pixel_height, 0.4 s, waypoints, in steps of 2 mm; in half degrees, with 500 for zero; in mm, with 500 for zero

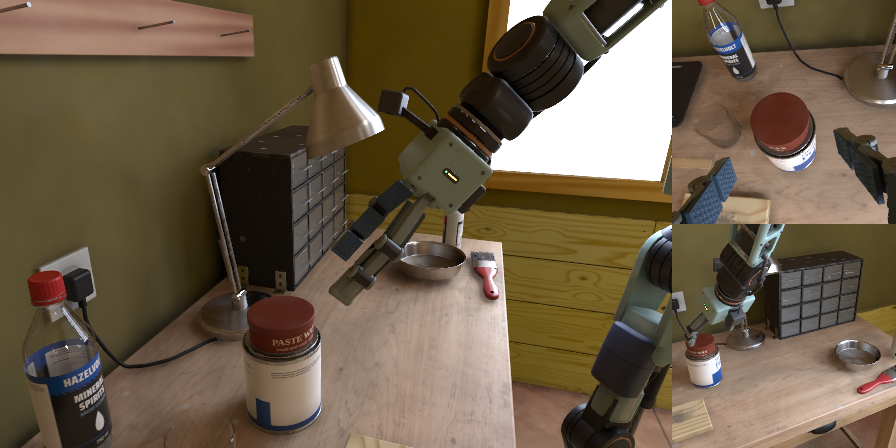R 14 221 484, -64 77 2, 1 -1 100, 99. Camera 1192, 0 33 94, 100 -1 0

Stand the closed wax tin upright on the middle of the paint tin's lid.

done
